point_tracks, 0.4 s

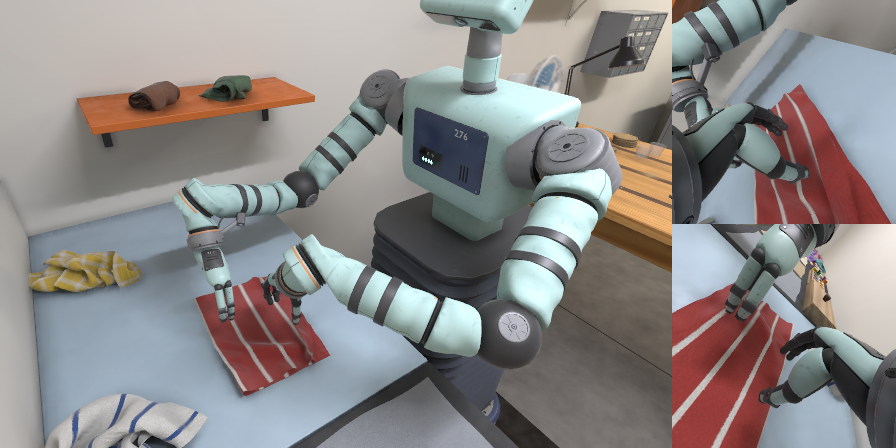R -216 154 782, -3 85 53, 39 50 -78, 57, tips 12 4 104, 18 74 105, 3 74 105. L -99 162 776, -4 84 54, 65 44 -62, 57, tips 13 -4 105, 18 -74 105, 3 -75 105. Base. Camera 1414, 3 -84 -53
0: (215.7, 252.2, 0.718)
1: (220.3, 289.9, 0.812)
2: (227.3, 315.8, 0.752)
3: (0.012, 0.004, 0.104)
4: (0.018, 0.074, 0.105)
5: (0.003, 0.074, 0.105)
10: (281.7, 258.0, 0.711)
11: (295.4, 319.0, 0.752)
12: (272.4, 296.2, 0.800)
13: (0.013, -0.004, 0.105)
14: (0.018, -0.074, 0.105)
15: (0.003, -0.075, 0.105)
base: (0.000, 0.000, 0.000)

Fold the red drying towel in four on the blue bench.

0: (225.8, 270.9, 0.711)
1: (226.5, 307.4, 0.802)
2: (239.8, 333.4, 0.746)
3: (0.012, 0.005, 0.104)
10: (280.5, 257.4, 0.750)
11: (291.9, 316.6, 0.788)
12: (274.2, 293.1, 0.842)
14: (0.018, -0.073, 0.105)
15: (0.003, -0.074, 0.105)
